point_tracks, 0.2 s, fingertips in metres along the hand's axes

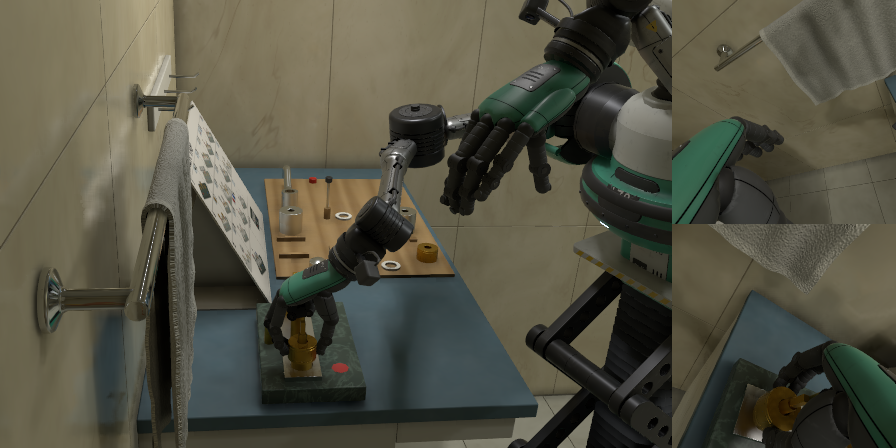R -50 177 1103, -6 92 40, -100 -8 4, 35, tips 14 21 124, 24 71 125, 6 71 125, -9 41 58, -21 41 52. L 169 -36 783, -5 92 39, 89 -14 43, 96, tips 15 12 123, 21 -106 124, 4 -106 125, -13 -107 122, -28 -104 102. Base. Camera 669, 5 -92 -39
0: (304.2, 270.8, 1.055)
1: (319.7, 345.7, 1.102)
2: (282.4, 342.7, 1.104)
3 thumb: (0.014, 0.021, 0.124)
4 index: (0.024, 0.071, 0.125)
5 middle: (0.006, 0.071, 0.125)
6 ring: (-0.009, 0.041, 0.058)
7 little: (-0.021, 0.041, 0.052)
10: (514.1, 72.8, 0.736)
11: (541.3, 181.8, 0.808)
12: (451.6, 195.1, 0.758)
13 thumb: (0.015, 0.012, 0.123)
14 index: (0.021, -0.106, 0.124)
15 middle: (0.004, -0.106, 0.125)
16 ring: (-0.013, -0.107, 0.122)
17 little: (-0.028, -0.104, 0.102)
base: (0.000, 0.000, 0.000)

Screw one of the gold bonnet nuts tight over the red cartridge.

0: (303.6, 270.2, 1.054)
1: (312.8, 347.4, 1.094)
2: (289.4, 339.2, 1.110)
3 thumb: (0.017, 0.036, 0.121)
4 index: (0.023, 0.065, 0.124)
5 middle: (0.006, 0.065, 0.123)
6 ring: (-0.010, 0.042, 0.057)
10: (514.0, 72.7, 0.736)
11: (541.2, 181.7, 0.808)
12: (451.4, 195.0, 0.758)
